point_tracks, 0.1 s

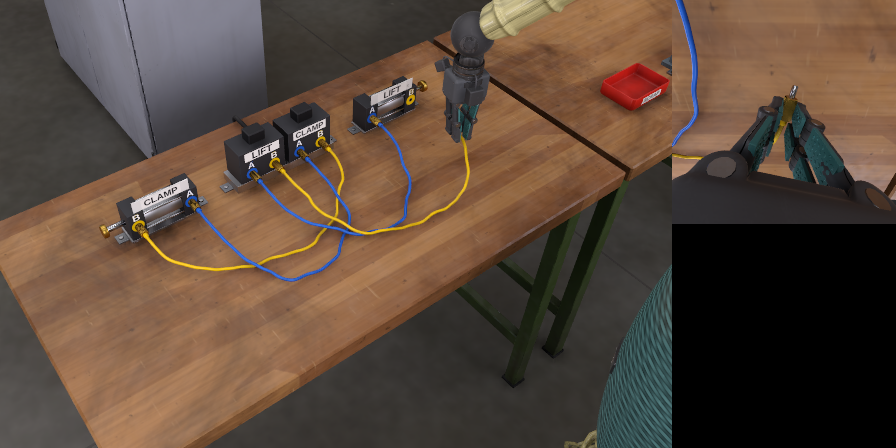R 268 -208 1593, 0 71 71, 94 -25 25, 14. Camera 1069, 1 -69 -72
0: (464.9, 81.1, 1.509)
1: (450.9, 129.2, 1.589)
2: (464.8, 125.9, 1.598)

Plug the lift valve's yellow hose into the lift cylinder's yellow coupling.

0: (449.9, 71.6, 1.545)
1: (440.2, 118.6, 1.627)
2: (447.5, 115.9, 1.634)
